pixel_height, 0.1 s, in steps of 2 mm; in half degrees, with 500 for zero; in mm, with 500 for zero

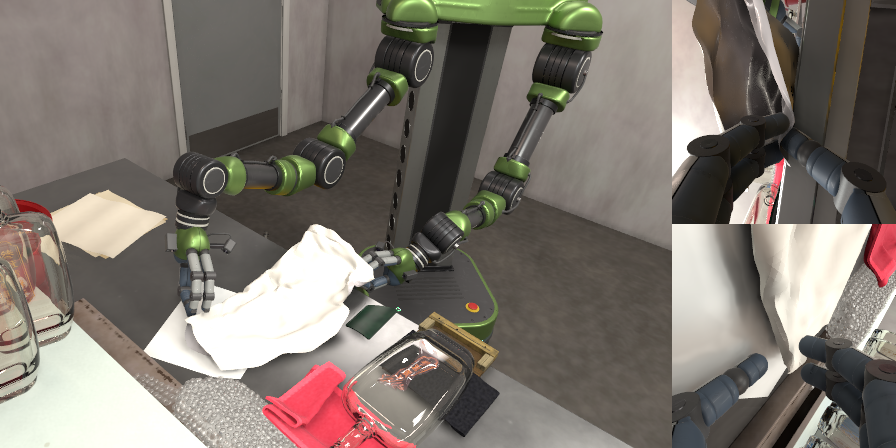R -205 608 639, 21 57 -79, 52 -75 -41, 23, tips 0 -21 145, 12 20 147, -12 20 147. L 94 644 792, -83 -15 -54, -13 99 -8, 0, tips 0 6 147, 12 -5 148, -12 -4 148. Camera 1403, 4 55 84, 100 -7 0

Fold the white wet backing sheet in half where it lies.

R194295403505500505501t500499500i500501500m500501500 L357275380t500484492i500512494m500513493
